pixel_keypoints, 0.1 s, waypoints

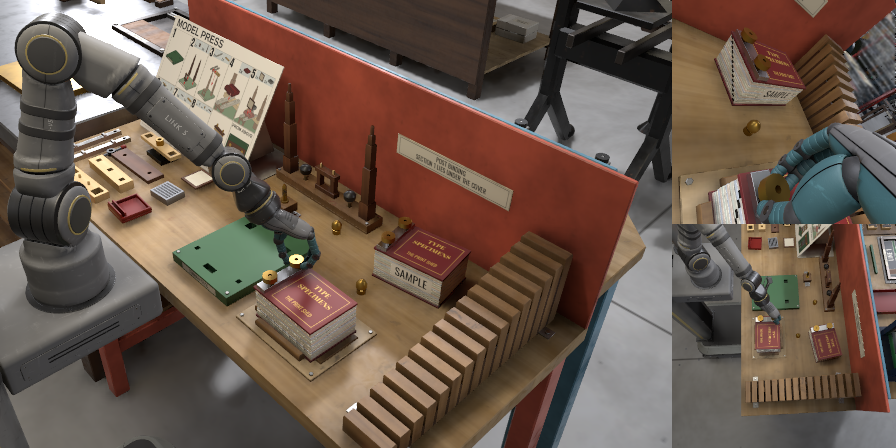R -72 65 1216, -3 80 60, 99 11 -10, 19, tips 13 24 104, 18 56 105, 3 55 104. Base. Camera 1765, 3 -80 -60

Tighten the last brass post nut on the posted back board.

R460471499454549501466555498t501513496i499490497m500497499 B500500500
